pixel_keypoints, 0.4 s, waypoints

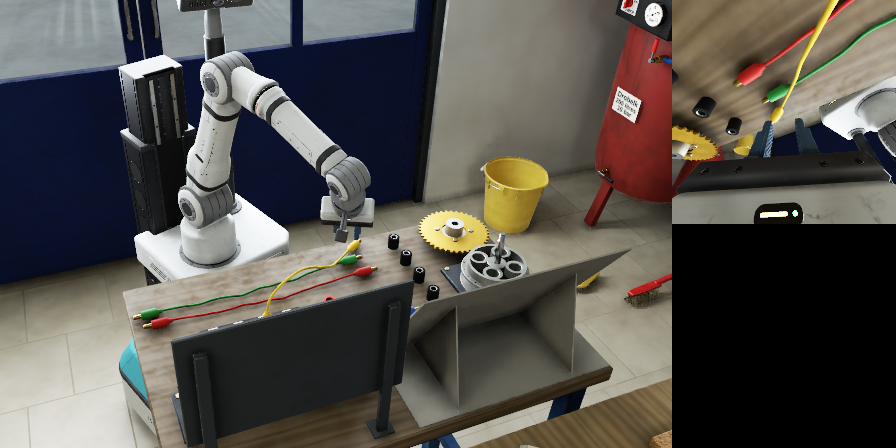R 25 21 1598, 0 49 87, -100 -6 4, 31. Base. Camera 1030, 3 -81 -59

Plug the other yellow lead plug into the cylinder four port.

R512487509527521510506516514 B501500500
